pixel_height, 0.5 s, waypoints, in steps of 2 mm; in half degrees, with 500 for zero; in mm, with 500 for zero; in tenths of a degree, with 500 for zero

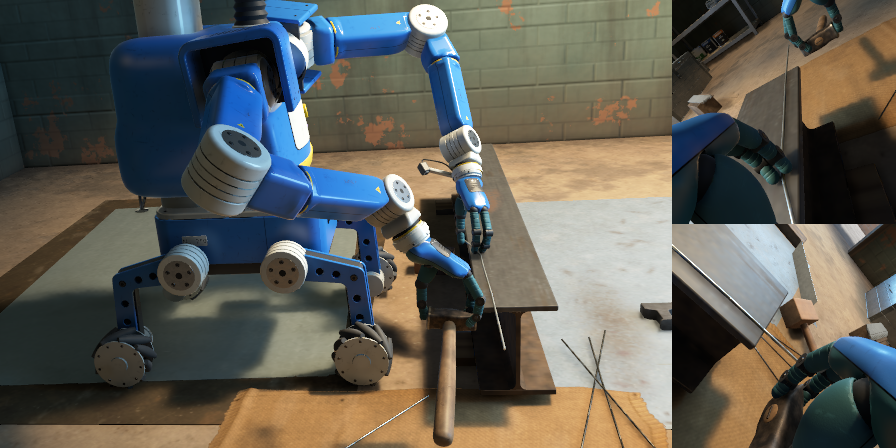R 143 571 1118, -8 99 -9, 97 6 -23, 58, tips 14 11 125, 25 79 125, 0 89 126. L 239 571 1438, -11 99 -12, -29 8 95, 60, tips 15 -9 124, 22 -84 125, 4 -85 125. Base. Camera 784, -3 33 94, 100 8 0

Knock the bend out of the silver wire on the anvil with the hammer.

R445312107499500500485t503533493i496483497m504485497 L468246102500500500500t500500500i499500500m500500501 B500500500
